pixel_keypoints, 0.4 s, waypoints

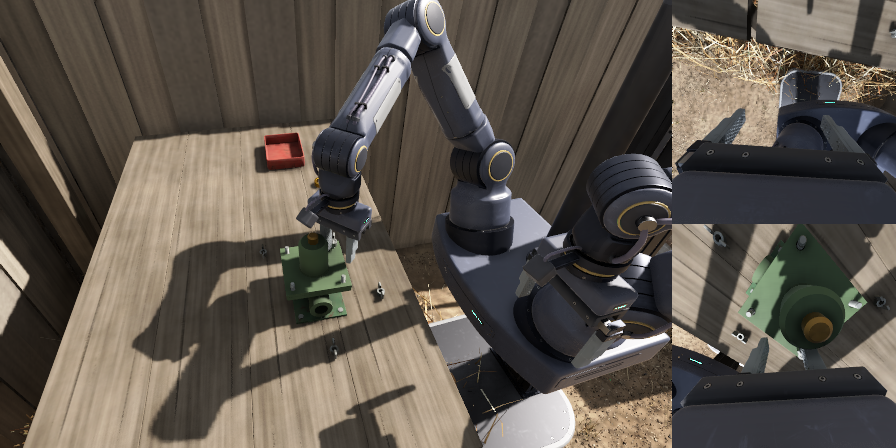R 5 53 772, -1 75 67, -84 -36 40, 44. L 306 138 552, 0 75 66, -29 -64 72, 110. Base. Camera 641, 0 -75 -66

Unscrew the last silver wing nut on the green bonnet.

R519455525529534524504517521 L749559500684592500747705500 B500500500
